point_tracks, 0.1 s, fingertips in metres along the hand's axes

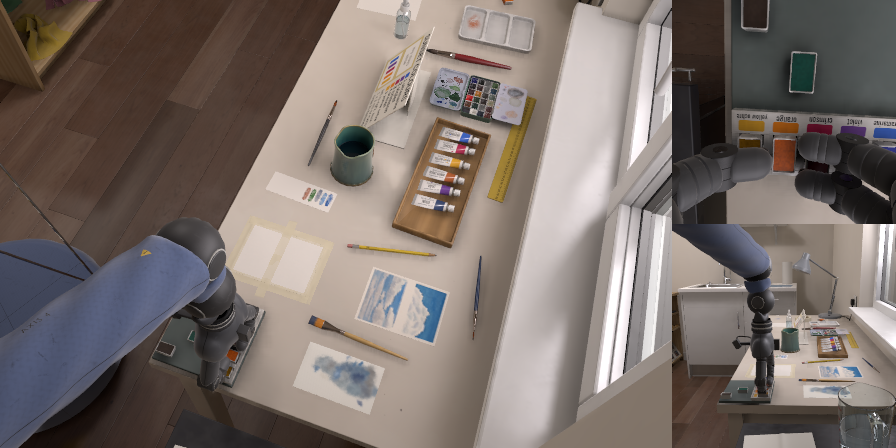R -183 223 1079, -3 51 86, 34 -80 49, 17, tips 0 -21 159, 15 19 160, -15 19 160. Base. Camera 1823, 4 -52 -85
0: (219.7, 327.2, 0.976)
1: (223.6, 362.9, 1.070)
2: (232.8, 343.1, 1.088)
3 thumb: (0.000, -0.021, 0.159)
4 index: (0.015, 0.019, 0.160)
5 middle: (-0.015, 0.019, 0.160)
base: (0.000, 0.000, 0.000)

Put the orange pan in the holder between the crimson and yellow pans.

0: (219.0, 322.8, 0.966)
1: (222.9, 359.6, 1.059)
2: (232.4, 339.0, 1.078)
3 thumb: (0.000, -0.020, 0.159)
4 index: (0.015, 0.021, 0.161)
5 middle: (-0.015, 0.020, 0.160)
